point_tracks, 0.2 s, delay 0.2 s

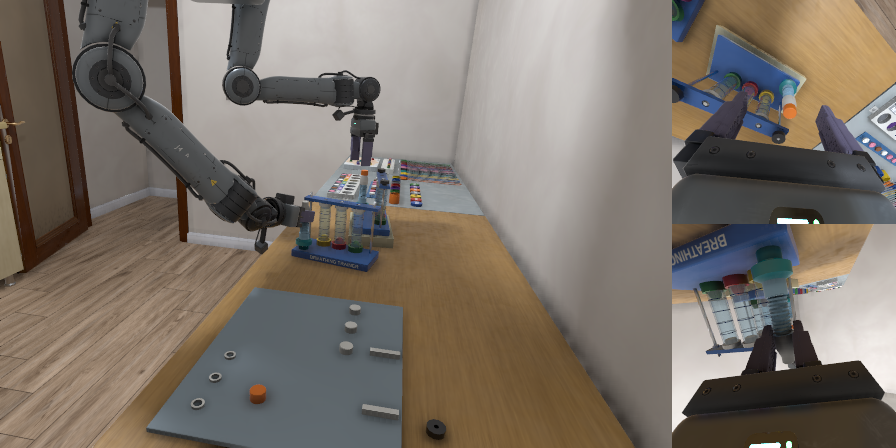R -81 -23 1065, 48 2 87, -85 -21 48, 26. L 76 -203 1292, -6 95 31, -27 -32 91, 94. Base. Camera 428, 6 -95 -31
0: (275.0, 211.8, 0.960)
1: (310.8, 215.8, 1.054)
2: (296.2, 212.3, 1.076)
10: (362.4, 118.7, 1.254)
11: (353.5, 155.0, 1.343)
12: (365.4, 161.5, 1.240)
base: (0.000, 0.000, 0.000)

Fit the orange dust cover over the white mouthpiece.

0: (274.9, 211.3, 0.959)
1: (313.1, 216.1, 1.049)
2: (293.8, 211.4, 1.078)
10: (362.3, 118.6, 1.254)
11: (353.4, 154.9, 1.343)
12: (365.3, 161.4, 1.240)
